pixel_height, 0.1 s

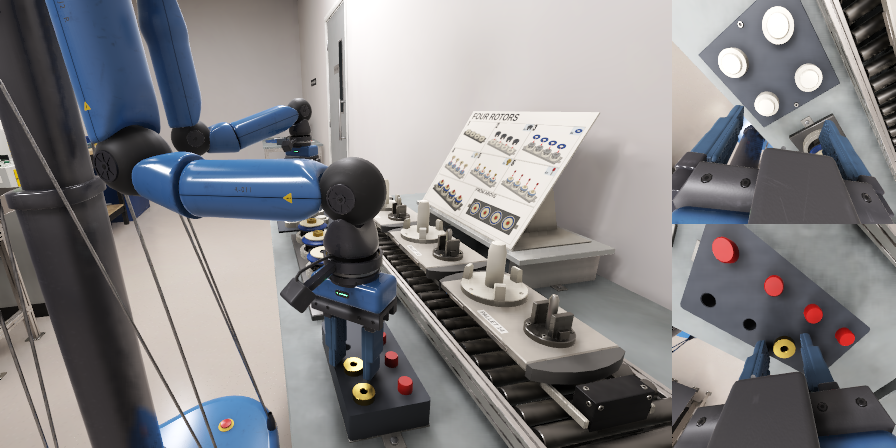R 14 313 386, 0 100 0, 84 0 -54, 40. L -110 232 1115, 0 100 0, 84 0 -55, 94. Base. Camera 322, -1 31 95, 100 3 0

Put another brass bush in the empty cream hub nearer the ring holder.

R353360006500500500500 L303184090 B500500500
